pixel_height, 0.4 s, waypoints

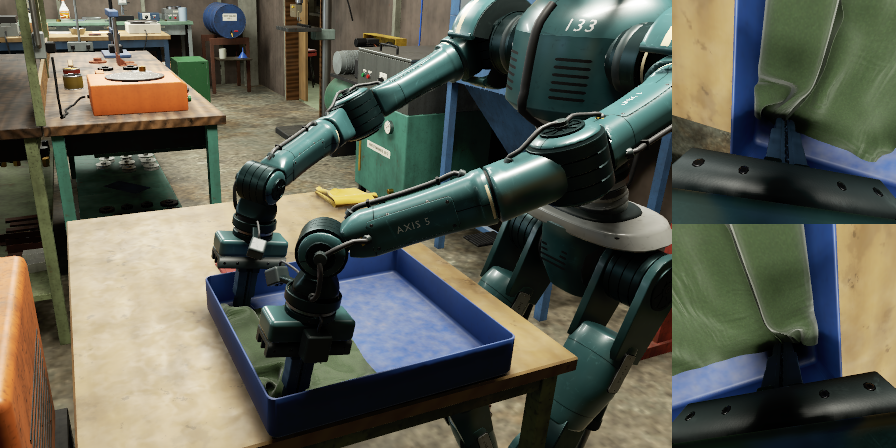R -148 498 888, -17 98 -7, -90 -19 -39, 2. L -48 498 648, -18 98 -7, 91 19 37, 2. Base. Camera 518, 1 37 93, 100 -2 0

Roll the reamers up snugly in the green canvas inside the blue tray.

R237303019500500502501 L289398019498499502501 B500499501
